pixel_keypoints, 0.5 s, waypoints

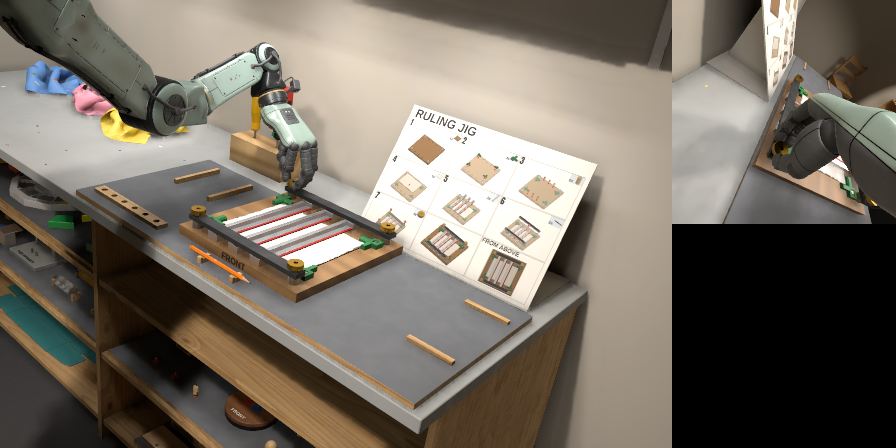R -95 -102 1539, -12 89 44, 68 40 -62, 21, tips 19 36 148, 31 76 150, 8 76 150, -13 51 68. Base. Camera 1406, 12 -90 -42

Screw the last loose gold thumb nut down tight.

R462353501453427497461432503t501501500i500500500m500499500r500499500 B500500500
